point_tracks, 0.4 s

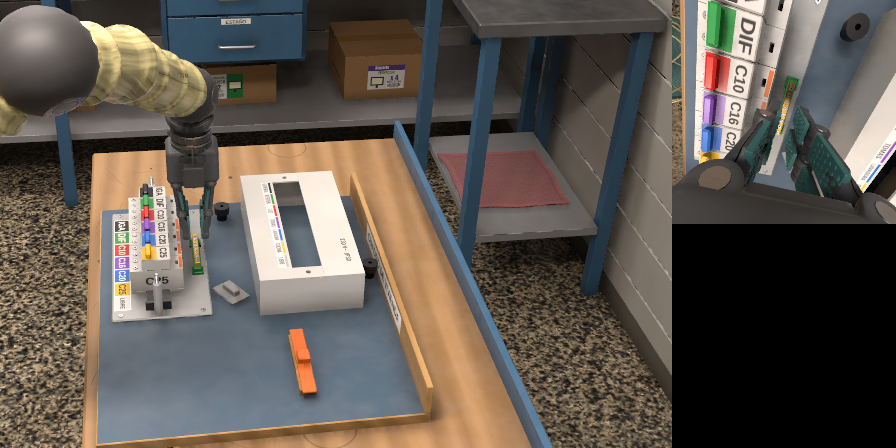R -229 -3 1714, -4 84 55, 99 -6 15, 17. Camera 1050, 4 -83 -55
0: (191.1, 156.9, 1.648)
1: (182.7, 221.7, 1.711)
2: (205.3, 220.5, 1.716)

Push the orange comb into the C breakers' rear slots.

0: (215.6, 164.2, 1.592)
1: (199.0, 227.9, 1.661)
2: (236.1, 232.8, 1.653)
